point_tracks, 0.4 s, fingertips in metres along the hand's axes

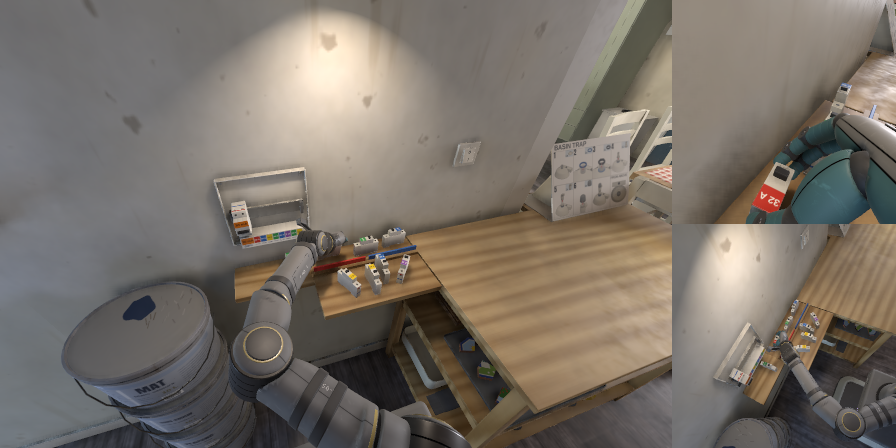R -20 63 889, -27 30 92, 90 -27 35, 40, tips 13 13 104, 18 66 105, 3 66 105. Base. Head -17 38. Camera 1527, 0 -78 -62
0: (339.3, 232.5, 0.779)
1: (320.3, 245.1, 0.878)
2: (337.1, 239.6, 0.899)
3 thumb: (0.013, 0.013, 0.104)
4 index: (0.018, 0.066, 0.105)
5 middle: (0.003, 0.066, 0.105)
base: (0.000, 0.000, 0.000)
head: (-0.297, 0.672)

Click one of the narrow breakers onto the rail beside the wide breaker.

0: (345.9, 237.0, 0.758)
1: (322.5, 241.3, 0.857)
2: (335.6, 239.8, 0.876)
3 thumb: (0.014, 0.027, 0.102)
4 index: (0.018, 0.057, 0.104)
5 middle: (0.004, 0.061, 0.104)
head: (-0.294, 0.671)
